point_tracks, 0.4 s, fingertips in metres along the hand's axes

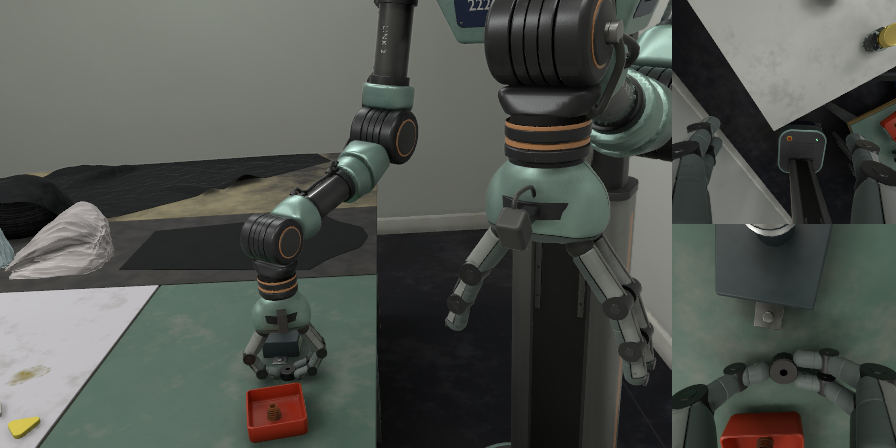R -75 242 1006, 8 94 33, 99 -12 11, 20, tips 0 -21 130, 12 17 131, -12 16 131. L 167 90 513, 8 94 33, -80 -14 58, 126, tips 0 75 145, 12 -74 147, -12 -74 147. Camera 557, -8 -94 -33
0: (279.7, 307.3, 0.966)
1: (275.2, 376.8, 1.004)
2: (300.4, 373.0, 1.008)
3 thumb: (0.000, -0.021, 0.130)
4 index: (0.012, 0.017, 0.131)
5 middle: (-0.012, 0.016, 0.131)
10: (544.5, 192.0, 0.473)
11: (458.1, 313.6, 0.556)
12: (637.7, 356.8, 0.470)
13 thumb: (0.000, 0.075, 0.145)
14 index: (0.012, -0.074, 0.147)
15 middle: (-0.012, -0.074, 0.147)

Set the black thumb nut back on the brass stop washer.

0: (279.1, 304.9, 0.965)
1: (279.8, 373.7, 1.004)
2: (294.7, 371.5, 1.006)
3 thumb: (0.000, -0.014, 0.126)
4 index: (0.012, 0.011, 0.128)
5 middle: (-0.012, 0.011, 0.128)
10: (544.4, 192.0, 0.473)
11: (458.0, 313.7, 0.555)
12: (637.6, 356.8, 0.470)
